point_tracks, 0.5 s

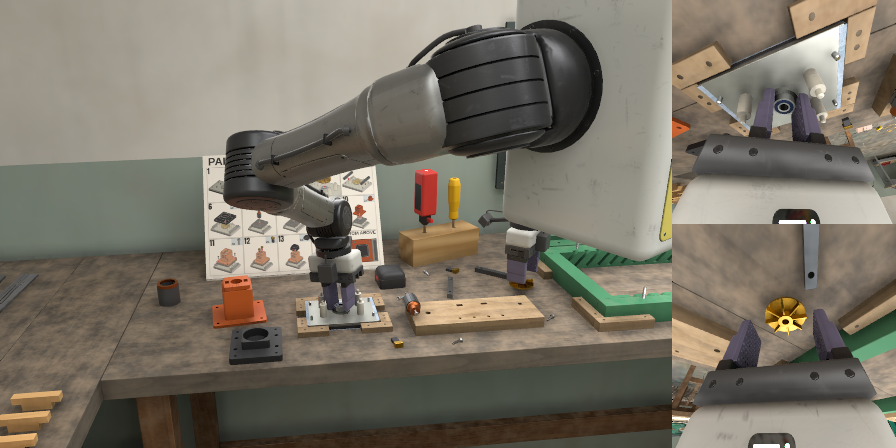R 406 102 1286, 2 95 32, 59 -27 76, 66. L 9 156 1187, 13 96 24, 90 -1 -44, 25. Base. Camera 564, -2 -95 -32
0: (526.2, 217.3, 1.248)
1: (514.5, 276.4, 1.253)
2: (528.5, 263.4, 1.318)
10: (331.8, 243.6, 1.158)
11: (349.7, 301.2, 1.177)
12: (329.6, 300.2, 1.196)
base: (0.000, 0.000, 0.000)

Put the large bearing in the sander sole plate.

0: (525.9, 217.1, 1.248)
1: (514.2, 276.2, 1.254)
2: (528.2, 263.2, 1.319)
10: (338.5, 249.0, 1.148)
11: (344.8, 305.6, 1.183)
12: (335.5, 304.0, 1.191)
